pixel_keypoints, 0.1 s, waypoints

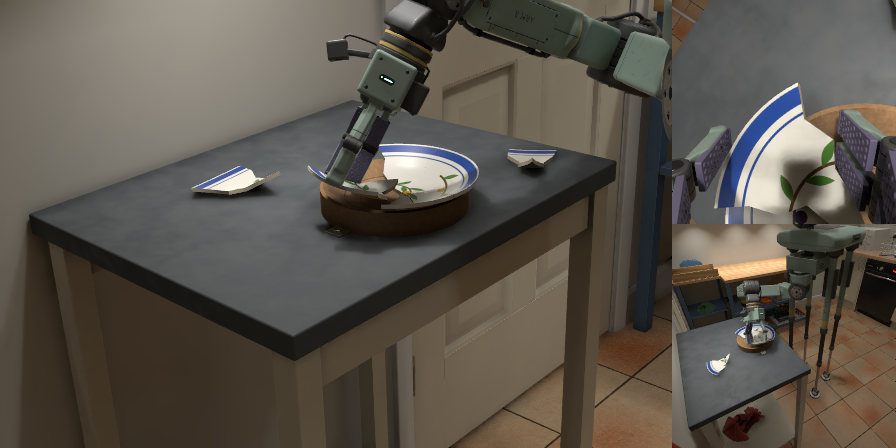R 7 -61 1210, -46 88 13, 11 -9 99, 78. Base. Camera 496, -5 -91 -40

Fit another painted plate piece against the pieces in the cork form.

R552292500501429503509425498 B500500500
